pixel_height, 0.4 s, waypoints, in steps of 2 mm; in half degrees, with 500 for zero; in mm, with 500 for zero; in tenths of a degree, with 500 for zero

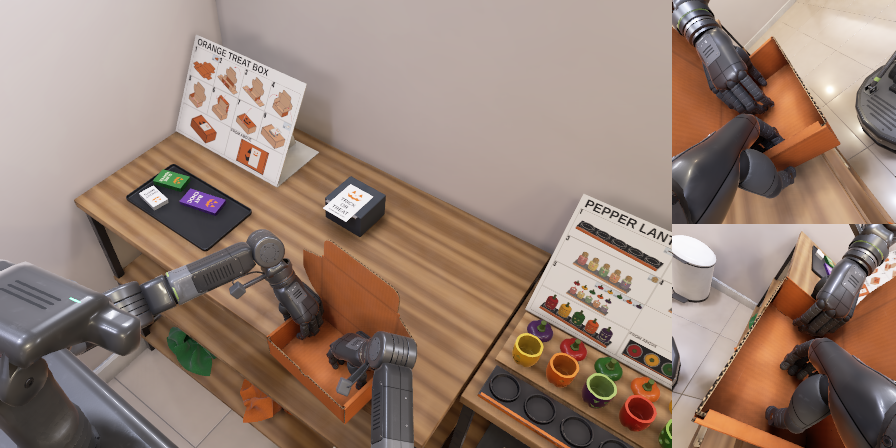R 18 1139 616, 2 100 -2, -66 3 75, 54, tips 15 13 124, 20 82 126, 4 82 125, -13 82 122, -27 85 109. L -96 1140 727, -6 100 5, -76 -8 64, 12, tips 15 -34 123, 21 -60 124, 4 -61 125, -12 -62 121, -28 -61 109. Base. Camera 1958, 0 74 68, 100 1 0

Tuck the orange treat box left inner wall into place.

R344362438506514498501t500499500i500499500m500500499l500499500 L296327410499500498488t501488497i500506498m500505498r500503499l500502500 B500500500
